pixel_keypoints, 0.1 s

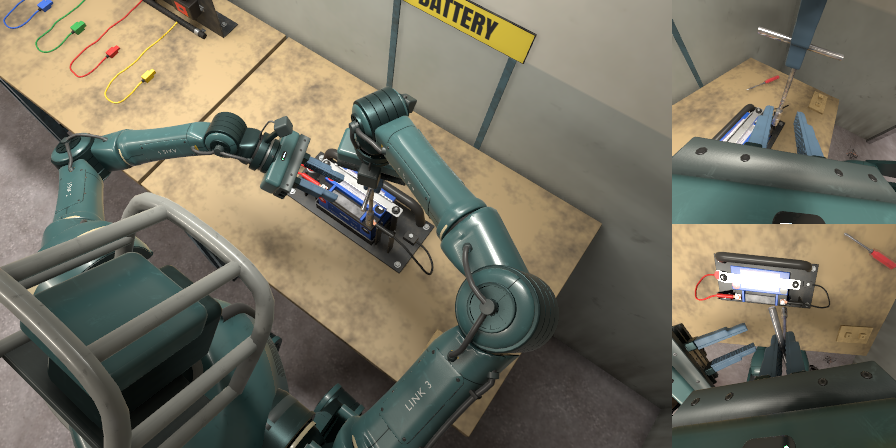R 63 -68 873, 3 36 93, 94 30 -14, 7. L -5 -68 928, 88 40 26, -30 88 -36, 30. Base. Camera 1861, -4 -39 -92

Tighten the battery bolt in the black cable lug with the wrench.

R540408504531446507543453508 L437400500 B500500500
